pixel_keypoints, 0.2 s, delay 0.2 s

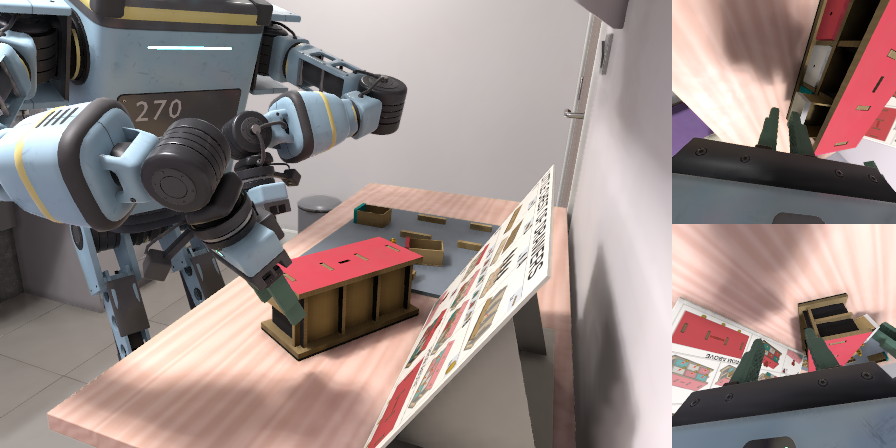R -69 93 633, 37 73 58, -61 -28 74, 57. L -104 61 852, 21 98 2, 57 -10 -82, 15. Base. Camera 426, 3 -94 -33

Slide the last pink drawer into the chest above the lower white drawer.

R395507500 L428459479451567474441569475 B500500500
